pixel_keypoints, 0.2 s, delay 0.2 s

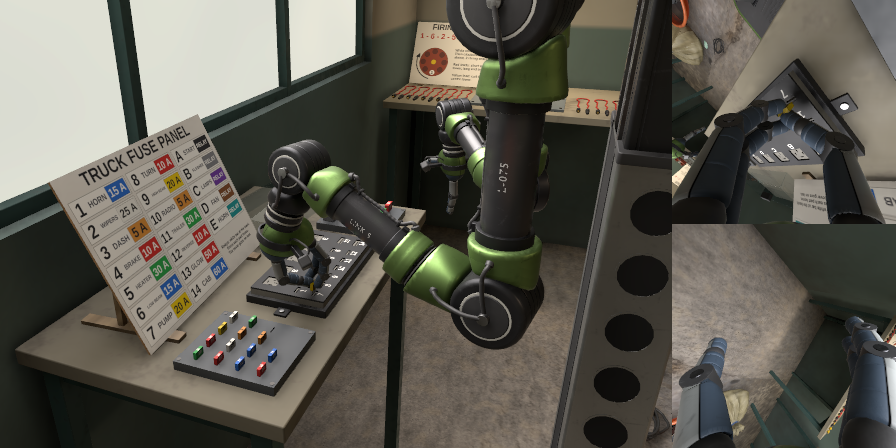R 282 -103 1620, -12 47 88, -31 -86 41, 126, tips 0 -75 146, 12 74 147, -12 74 147. L -44 97 1043, 32 66 68, -87 49 -7, 0, tips 0 5 143, 12 -7 146, -12 0 143. Base. Camera 572, 0 -91 -41

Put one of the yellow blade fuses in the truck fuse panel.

R615406500i500500500m500500500 L447516503470587501479579501t500484492i500521489m500511494 B500500500
